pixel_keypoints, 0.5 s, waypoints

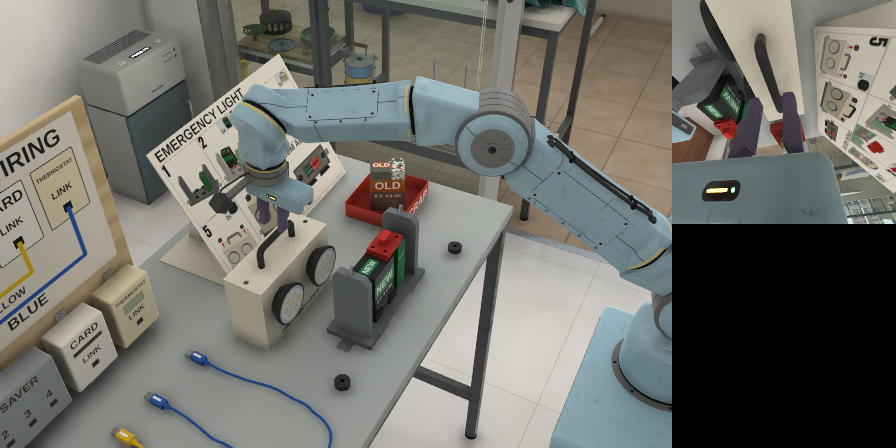R -113 -11 1151, -4 74 67, -86 -37 35, 25. Camera 928, -4 -77 -64

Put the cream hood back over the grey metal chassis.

R434431525446521524426508522
